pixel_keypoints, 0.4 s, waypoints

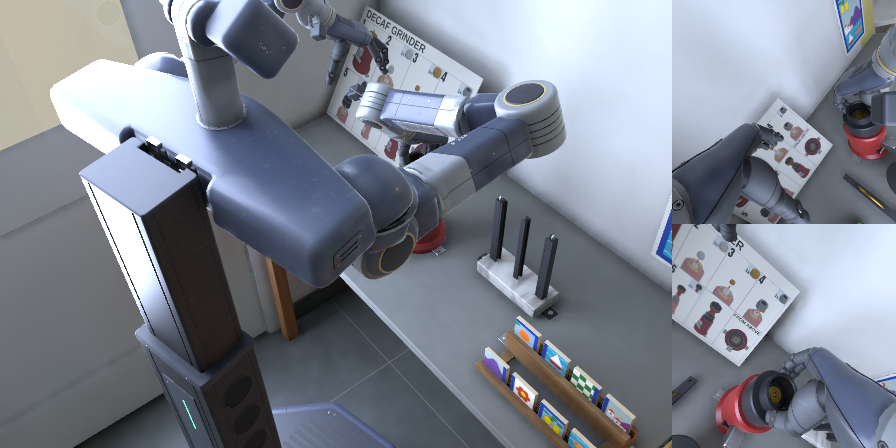R 170 -127 1498, 7 69 72, 79 -48 38, 48, tips 17 15 125, 25 78 126, 6 77 125, -10 43 56, -22 42 51. L 42 -310 1526, 8 69 72, -96 24 -12, 96, tips 15 12 123, 21 -106 124, 4 -106 125, -13 -107 122, -28 -104 102. Base. Camera 1981, -8 -69 -72

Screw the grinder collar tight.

R582333500567407508596401491t500499500i500501500m500501500r500500500l501499501 L516199500 B500500500
